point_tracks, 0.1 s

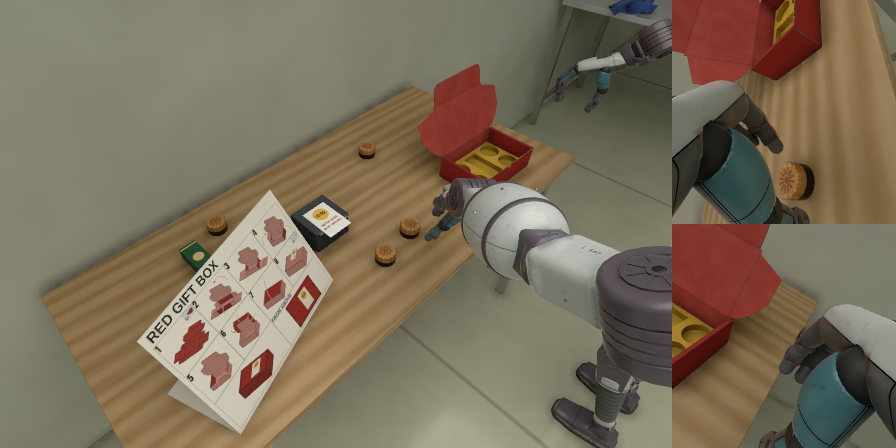R 753 -388 1362, -14 74 66, -77 -50 40, 70, tips 21 13 153, 30 103 155, 6 104 155. L 255 -3 1120, -37 53 76, -33 69 -64, 45, tips 21 -13 153, 21 -104 155, 9 -54 92. Base. Camera 1697, -4 -69 -72
0: (594.2, 62.4, 1.283)
1: (588.3, 105.5, 1.344)
2: (559.9, 94.5, 1.380)
3: (0.021, 0.013, 0.153)
4: (0.030, 0.103, 0.155)
5: (0.006, 0.104, 0.155)
10: (460.5, 194.7, 1.028)
11: (430.8, 230.5, 1.099)
12: (435.6, 213.1, 1.141)
13: (0.021, -0.013, 0.153)
14: (0.021, -0.104, 0.155)
15: (0.009, -0.054, 0.092)
base: (0.000, 0.000, 0.000)

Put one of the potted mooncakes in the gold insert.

0: (593.8, 62.5, 1.285)
1: (588.0, 105.6, 1.345)
2: (559.5, 94.6, 1.381)
4: (0.030, 0.104, 0.155)
10: (449.4, 188.9, 1.051)
11: (420.9, 224.9, 1.120)
12: (426.2, 207.1, 1.165)
13: (0.021, -0.010, 0.153)
14: (0.021, -0.106, 0.155)
15: (0.008, -0.054, 0.093)
